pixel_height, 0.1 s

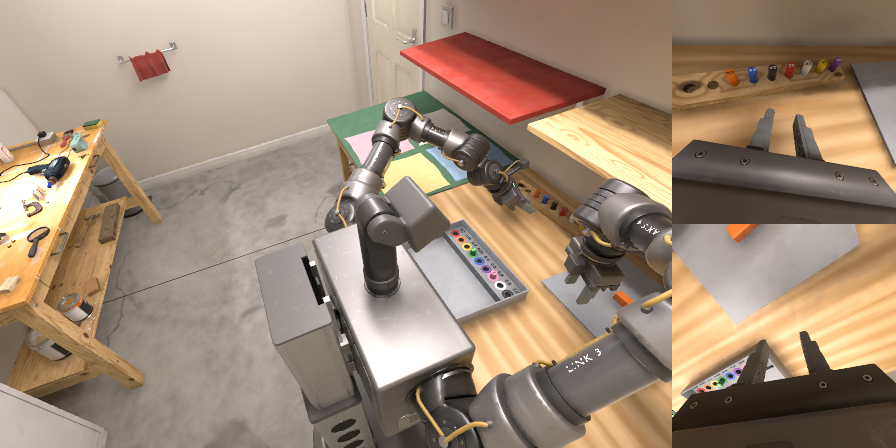R 434 713 433, 0 100 0, -1 0 -100, 44. L 484 789 790, 72 69 -4, -5 -1 -100, 27. Base. Camera 860, -11 70 71, 99 16 0

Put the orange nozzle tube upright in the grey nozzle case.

R576288147 L529199069501482500500 B500500500
